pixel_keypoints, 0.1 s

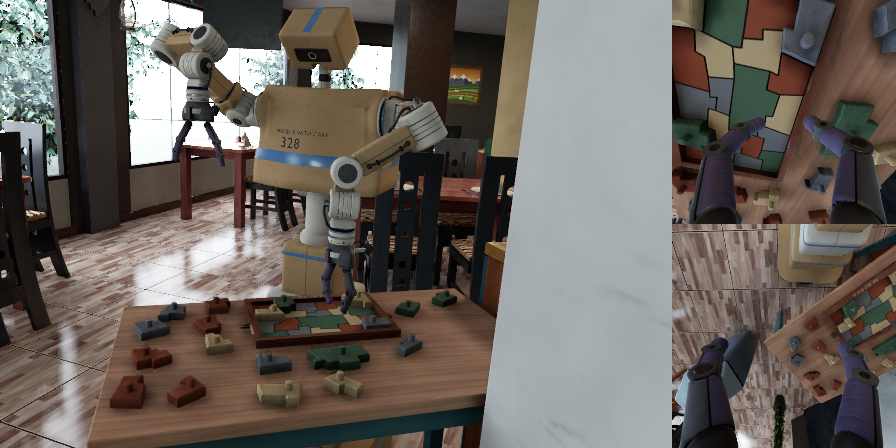R -363 -172 1368, -5 97 24, 91 14 -39, 126, tips 0 -74 146, 0 74 147. L 1 184 1212, -7 97 23, 53 23 -81, 45, tips 0 31 146, 0 -30 146. Base. Camera 1261, 5 -97 -23

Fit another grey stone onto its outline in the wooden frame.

R362332500341398500385405500 L527548486528631479520613493t500500500i500499500 B500500500
